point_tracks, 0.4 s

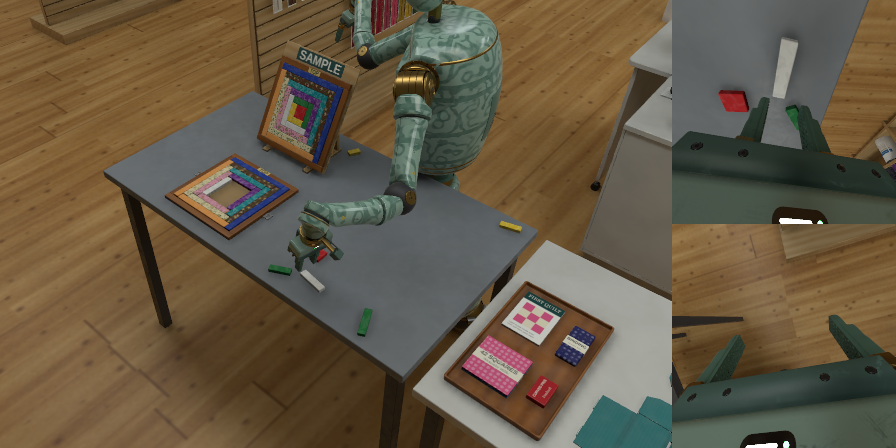R 48 -773 2584, -26 50 83, 69 -51 52, 110. L -82 105 1736, -16 59 79, -79 40 -46, 38. Base. Camera 1313, 0 -74 -67
0: (355.3, 9.9, 2.484)
1: (335.9, 38.5, 2.550)
2: (357.6, 27.2, 2.617)
10: (310.7, 236.4, 1.641)
11: (296.2, 266.3, 1.722)
12: (313.5, 257.0, 1.749)
base: (0.000, 0.000, 0.000)

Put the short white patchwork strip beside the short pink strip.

0: (355.2, 9.9, 2.485)
1: (335.9, 38.6, 2.550)
2: (357.5, 27.3, 2.618)
10: (317.9, 243.2, 1.640)
11: (303.1, 272.8, 1.721)
12: (319.9, 263.0, 1.749)
